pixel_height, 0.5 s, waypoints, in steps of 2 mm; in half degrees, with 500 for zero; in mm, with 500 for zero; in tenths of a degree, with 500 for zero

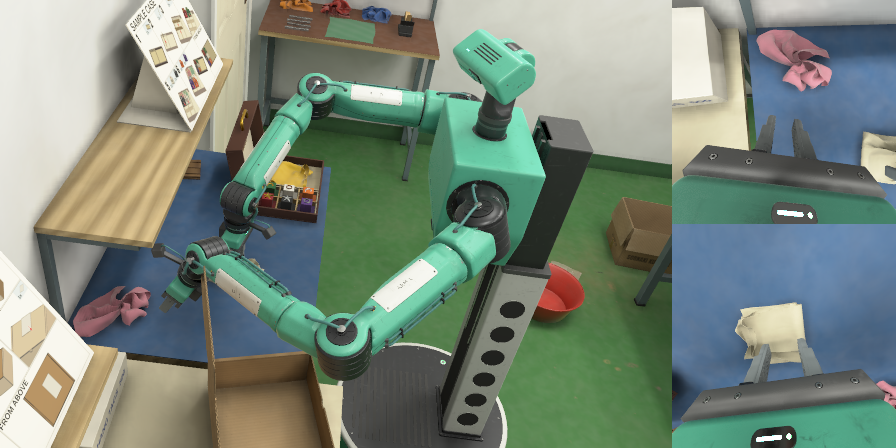R -118 1151 1299, 0 100 5, -25 5 -97, 40. L -250 1103 1079, -45 88 15, 31 0 95, 25. Base. Camera 2007, 8 61 79, 99 -13 0

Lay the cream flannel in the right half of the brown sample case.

R230268422501500500500 L168301452 B500500500
